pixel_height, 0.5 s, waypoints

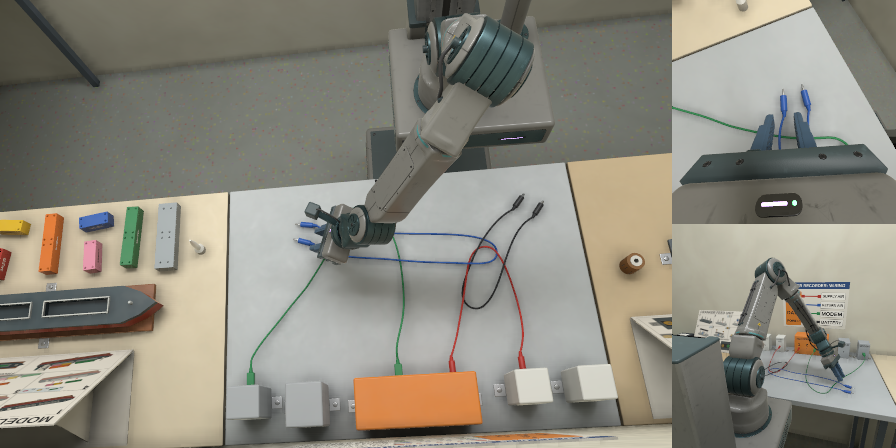R -154 1108 368, -54 82 16, 27 -1 96, 28. Base. Camera 1155, -10 94 34, 99 10 0

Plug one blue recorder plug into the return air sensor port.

R307239025501502501500 B500500500
